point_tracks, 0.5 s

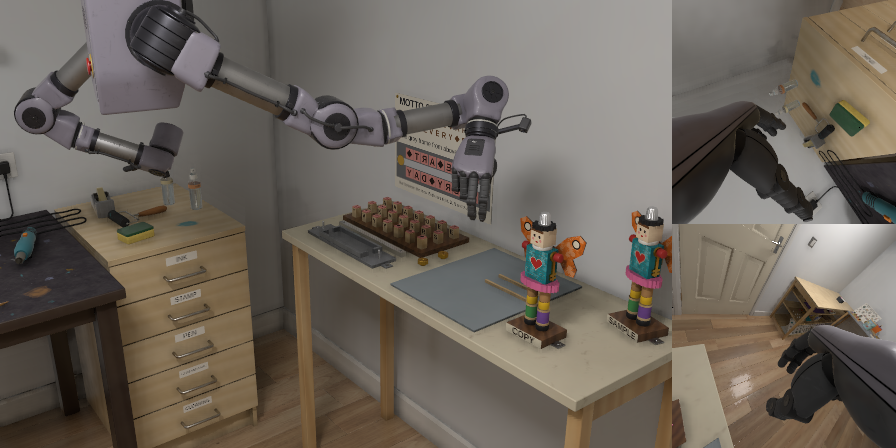R 283 -30 1501, 3 93 37, -33 36 -87, 45, tips 15 17 124, 23 77 125, 5 77 125, -11 40 66, -27 37 59. L -541 -157 2149, -83 29 47, -46 10 -88, 96, tips 15 12 123, 26 -105 124, 5 -106 125, -16 -106 122, -40 -102 103. Base. Camera 1643, -3 -93 -37
0: (482.5, 148.2, 1.457)
1: (482.6, 201.9, 1.530)
2: (477.0, 213.3, 1.473)
3: (0.015, 0.017, 0.124)
4: (0.023, 0.077, 0.125)
5: (0.005, 0.077, 0.125)
6: (-0.011, 0.040, 0.066)
7: (-0.027, 0.037, 0.059)
10: (172.7, 152.4, 2.093)
11: (126.7, 167.7, 2.098)
12: (155.0, 166.1, 2.200)
13: (0.015, 0.012, 0.123)
14: (0.026, -0.105, 0.124)
15: (0.005, -0.106, 0.125)
16: (-0.016, -0.106, 0.122)
17: (-0.040, -0.102, 0.103)
base: (0.000, 0.000, 0.000)

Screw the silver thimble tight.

0: (482.6, 148.2, 1.457)
1: (482.7, 202.0, 1.530)
2: (477.1, 213.3, 1.473)
6: (-0.011, 0.040, 0.065)
10: (172.9, 152.5, 2.093)
11: (126.8, 167.7, 2.098)
12: (155.2, 166.1, 2.200)
base: (-0.028, 0.000, 0.000)
